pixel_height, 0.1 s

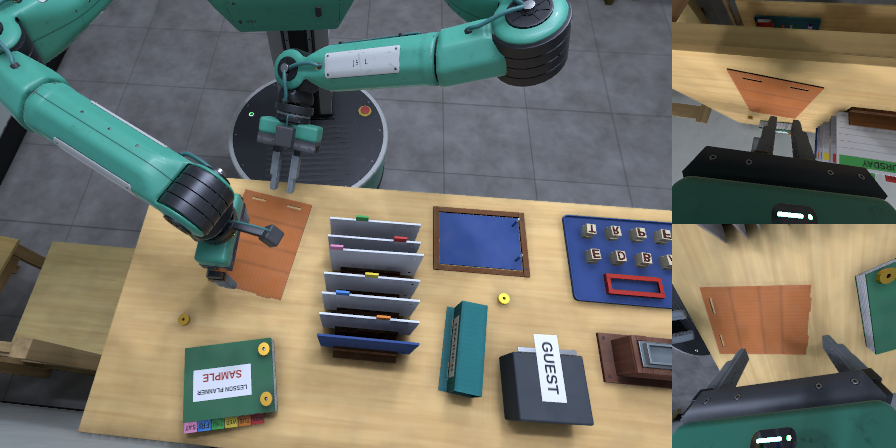R -188 674 258, -1 100 5, -11 5 -99, 110. L -117 695 400, -20 65 -73, 97 1 -26, 22. Base. Camera 768, -2 91 41, 100 2 0

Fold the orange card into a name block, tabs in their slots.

R238253091500506500500 L280184069499501501500 B500500500
